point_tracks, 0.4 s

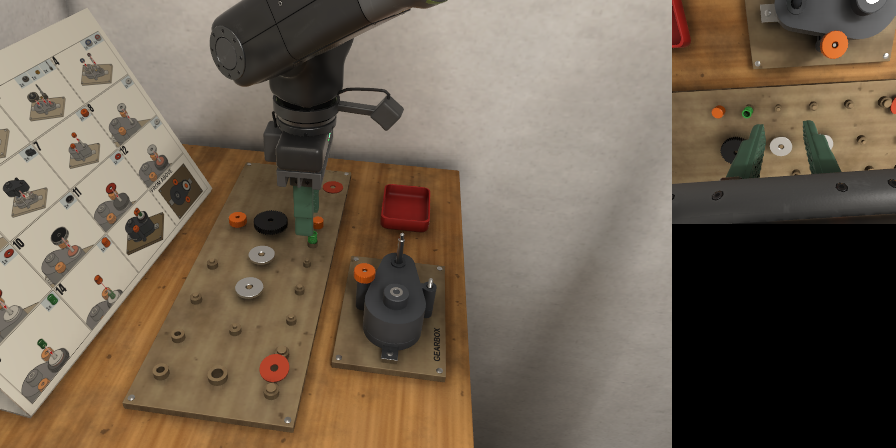R -34 -12 681, -3 79 61, -11 60 -79, 37. Camera 498, 2 -79 -61
0: (305.7, 122.5, 0.608)
1: (309.8, 199.2, 0.703)
2: (302.6, 227.0, 0.658)

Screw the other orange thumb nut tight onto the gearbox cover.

0: (260.2, 110.2, 0.652)
1: (263.4, 183.5, 0.747)
2: (267.0, 208.9, 0.703)
